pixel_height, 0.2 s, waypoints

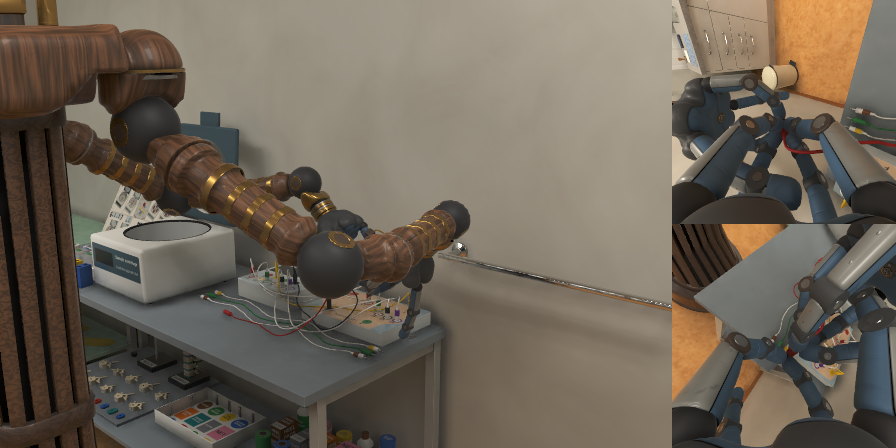R 86 553 1587, -51 71 48, 69 1 73, 0, tips 0 -9 164, 116 0 176, 0 10 164, -116 0 177. L 67 526 1606, 52 71 -48, -84 51 -18, 5, tips 0 12 178, 12 -1 179, 0 -13 178, -13 0 179. Base. Camera 755, 0 24 97, 100 1 0

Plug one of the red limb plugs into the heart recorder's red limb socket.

R375290202500500500510t500493500i512500494m500506500r488500494 L367276229500500500495t500465471i451501453m500548454r550500452 B500500500
